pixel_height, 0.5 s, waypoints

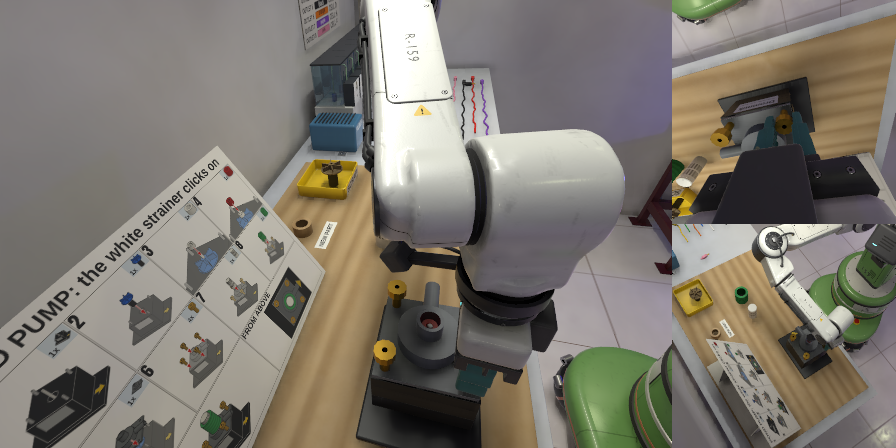R 111 355 179, 0 100 0, -34 0 -94, 24. Base. Camera 494, -6 63 77, 100 10 0

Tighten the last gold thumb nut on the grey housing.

R472367139500559500488 B500500500
